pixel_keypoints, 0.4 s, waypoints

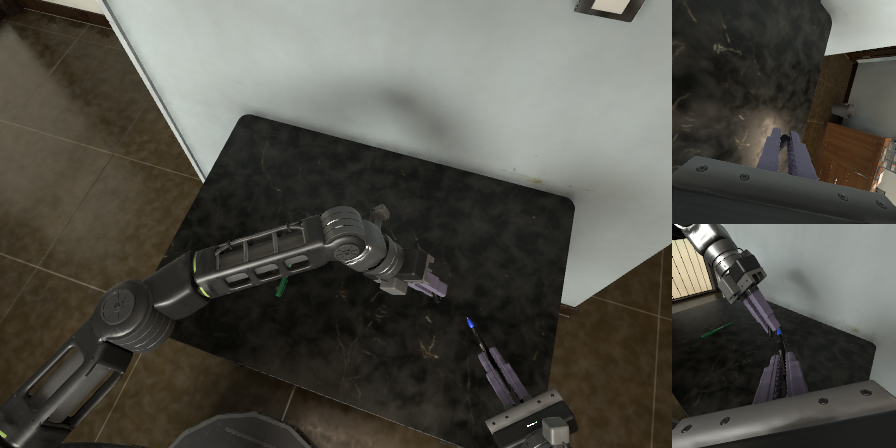R 255 223 759, -21 -55 80, 87 -48 -10, 9. L 185 120 861, 67 40 62, 70 -7 -71, 13. Camera 1010, -4 -44 -90

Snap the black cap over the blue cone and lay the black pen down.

R693799500647704499659696501 L561545469614592442605597432
